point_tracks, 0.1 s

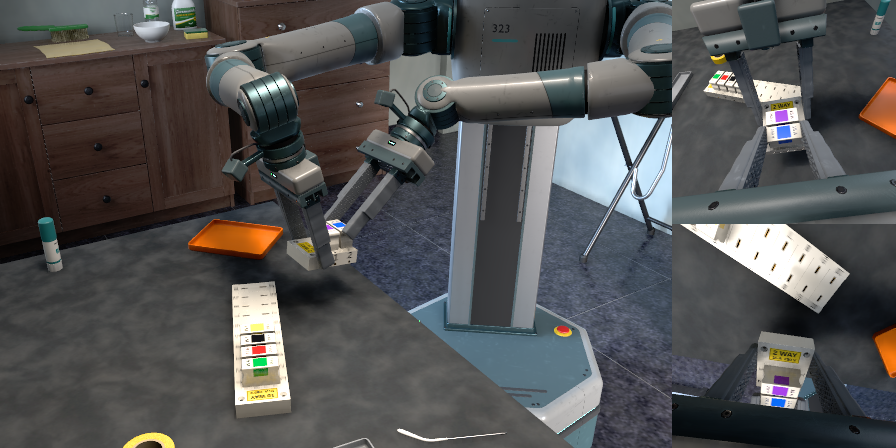R -37 41 1125, 22 81 54, -53 -36 77, 70. L 9 0 1139, -63 77 -10, -54 -34 77, 47. Camera 614, -1 -90 -44
0: (292.3, 185.0, 1.061)
1: (326.2, 259.7, 1.090)
2: (297.7, 237.9, 1.159)
10: (386.6, 165.8, 1.151)
11: (329.6, 215.9, 1.165)
12: (352.2, 229.9, 1.113)

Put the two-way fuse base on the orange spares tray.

0: (291.7, 183.4, 1.059)
1: (324.9, 256.2, 1.094)
2: (299.6, 236.9, 1.155)
10: (384.4, 168.5, 1.154)
11: (329.7, 220.0, 1.164)
12: (348.8, 231.4, 1.119)
